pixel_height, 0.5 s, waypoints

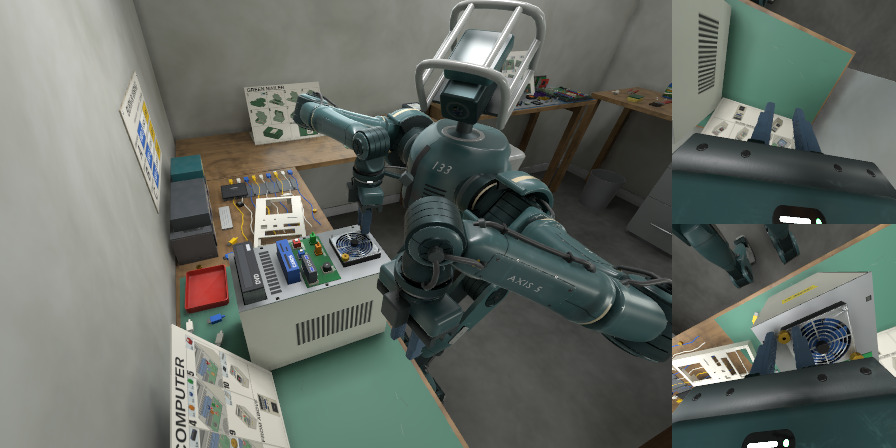R 77 485 637, 0 100 0, 15 0 -99, 23. L 112 433 285, 0 100 0, 48 0 -87, 27. Base. Camera 759, 1 60 80, 100 -2 0

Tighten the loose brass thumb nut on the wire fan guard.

R363224273501440500490 L405340326500501500500 B500500500
